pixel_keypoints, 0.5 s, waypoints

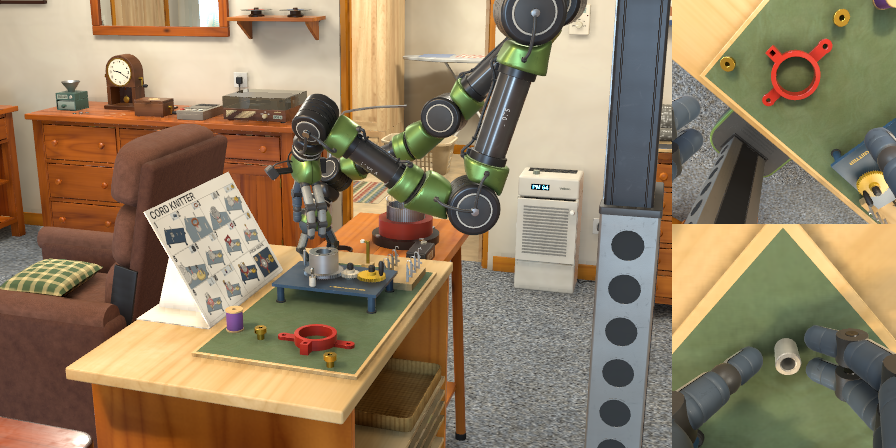R -47 97 2424, 7 95 31, 86 -22 46, 27, tips 0 -23 145, 12 22 146, -12 21 146. L -60 -3 1846, 1 96 28, -34 -26 90, 106, tips 0 62 146, 12 -61 147, -12 -60 147. Base. Camera 795, -1 -96 -28

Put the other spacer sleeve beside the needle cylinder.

R478489500477554502486550498t500510500i500491500m500492500 L469411500461486499479508502t500500500i500499500m500499500 B500500500
